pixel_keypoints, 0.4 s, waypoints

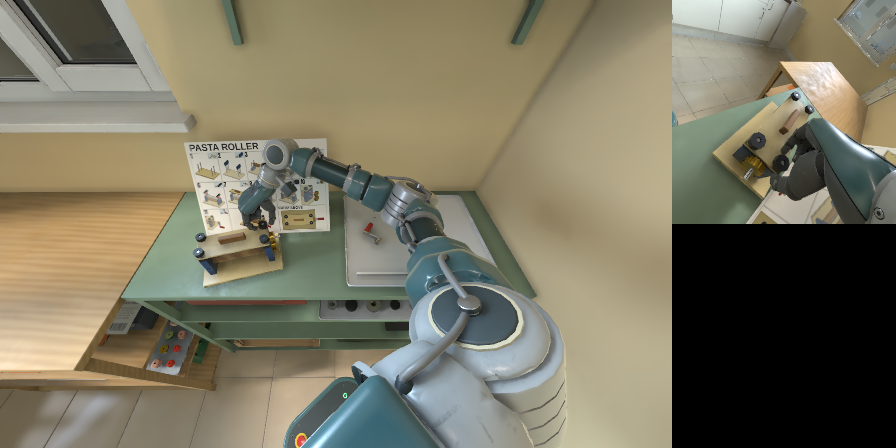R -213 1 650, 2 64 77, -90 34 -26, 19, tips 14 23 125, 15 71 125, 7 43 74, -10 40 66, -21 40 59. Base. Head -39 50. Camera 619, 0 -64 -77

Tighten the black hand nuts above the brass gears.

R413453500431497499421501502t500507500i500492500m500501499r500500500l500500500 B500500500
